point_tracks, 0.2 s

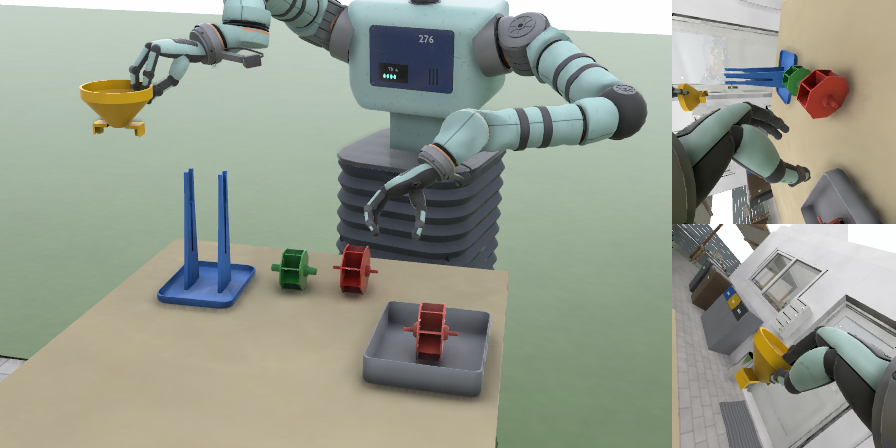R -287 -195 1283, -48 88 -4, -68 -40 -61, 0, tips 13 33 103, 18 41 105, 3 43 104. L 97 11 1376, -14 94 -31, 98 9 -18, 52, tips 13 -7 105, 18 -72 105, 3 -72 105. Base. Camera 1366, 3 -95 -31
0: (183.4, 24.4, 1.289)
1: (149.9, 96.7, 1.290)
2: (139.1, 90.1, 1.277)
3: (0.013, 0.033, 0.103)
4: (0.018, 0.041, 0.105)
5: (0.003, 0.043, 0.104)
10: (403.3, 161.7, 1.414)
11: (417.3, 231.9, 1.370)
12: (372.8, 228.0, 1.383)
13: (0.013, -0.007, 0.105)
14: (0.018, -0.072, 0.105)
15: (0.003, -0.072, 0.105)
base: (0.000, 0.000, 0.000)

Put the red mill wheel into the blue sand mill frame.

0: (183.1, 24.4, 1.289)
1: (149.8, 96.7, 1.289)
2: (138.9, 90.1, 1.277)
3: (0.023, 0.079, 0.060)
4: (0.014, 0.010, 0.082)
5: (0.005, 0.029, 0.095)
10: (387.7, 160.5, 1.457)
11: (400.0, 228.9, 1.415)
12: (357.3, 224.9, 1.429)
